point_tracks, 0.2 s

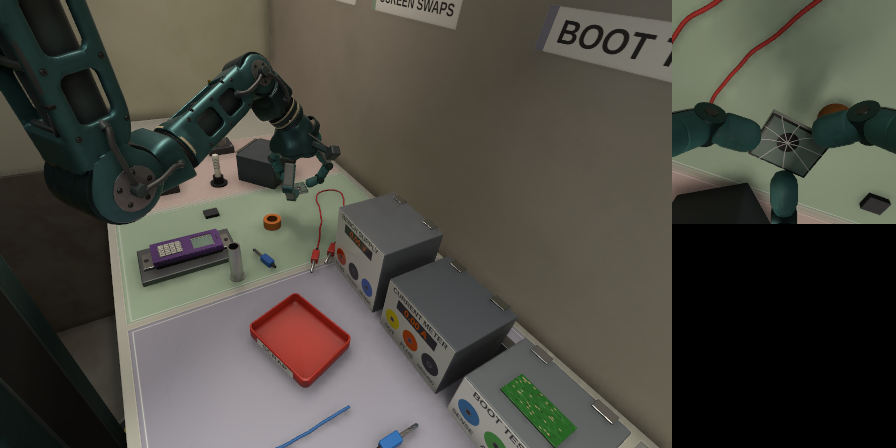R -79 -72 716, -3 75 66, -93 22 -29, 37, tips 0 -25 135, 24 14 136, -24 14 136. Base. Camera 468, 7 -79 -61
0: (294.3, 135.5, 0.637)
1: (310.3, 185.8, 0.724)
2: (283.9, 191.1, 0.708)
3: (0.000, -0.025, 0.135)
4: (0.024, 0.014, 0.136)
5: (-0.024, 0.014, 0.136)
base: (0.000, 0.000, 0.000)

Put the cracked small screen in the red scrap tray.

0: (286.0, 126.6, 0.587)
1: (305.2, 180.1, 0.675)
2: (283.8, 182.5, 0.673)
4: (0.020, 0.012, 0.134)
5: (-0.020, 0.012, 0.134)
